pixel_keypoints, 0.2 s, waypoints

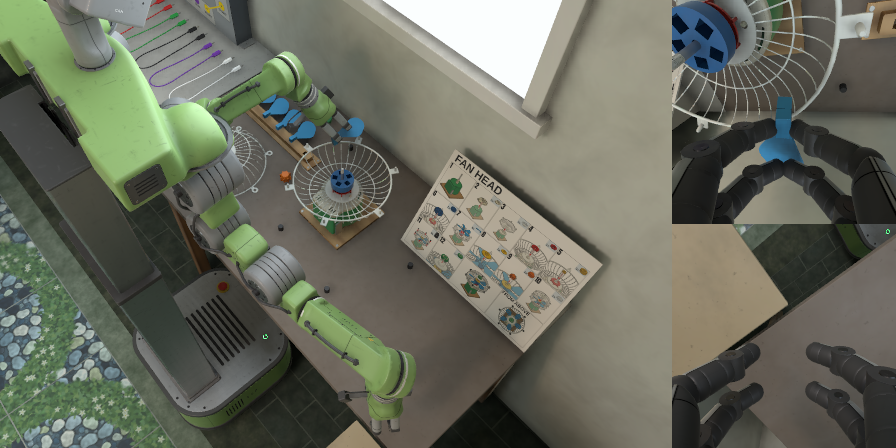R 94 393 1233, 0 53 85, -12 -84 53, 36, tips 19 -26 147, 18 26 146, -18 26 147, -18 -26 147. L 10 -241 1478, 50 35 79, -50 -63 59, 7, tips 18 11 147, 18 -13 147, -18 -6 145, -18 6 145. Base. Camera 1350, 0 -54 -84

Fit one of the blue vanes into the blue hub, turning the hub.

R547750500545797498541753501t500500500i500500500m500500500r500501500 L484347487510379481514386484t500490496i500515494m500510496r500490495 B500500500
